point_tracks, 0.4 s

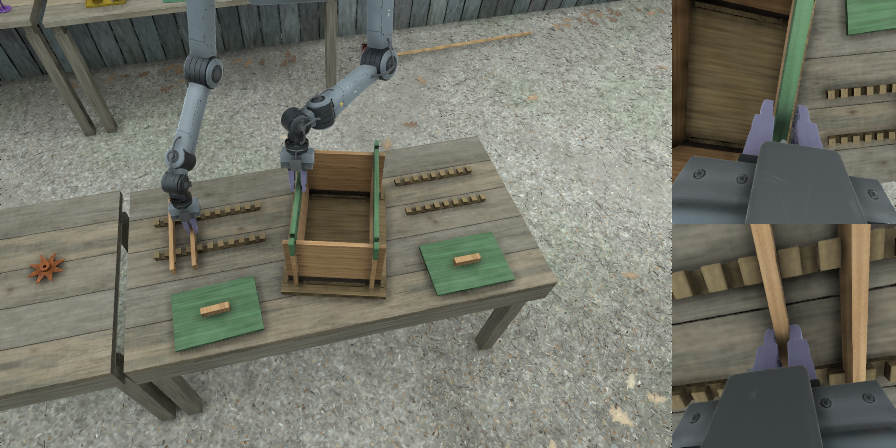R -502 17 1638, 3 70 71, -98 18 -13, 13. L -115 -115 1441, -2 82 57, -100 -4 3, 24. Base. Camera 1390, 0 -57 -82
0: (182.0, 202.6, 1.553)
1: (195.9, 227.0, 1.640)
2: (186.2, 228.8, 1.636)
10: (296.2, 149.9, 1.372)
11: (290.3, 185.1, 1.441)
12: (304.5, 185.7, 1.440)
base: (0.000, 0.000, 0.000)

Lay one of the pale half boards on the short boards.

0: (180.6, 195.4, 1.512)
1: (193.2, 221.1, 1.599)
2: (187.2, 222.3, 1.596)
10: (297.0, 137.6, 1.333)
11: (290.8, 174.4, 1.402)
12: (305.4, 175.0, 1.401)
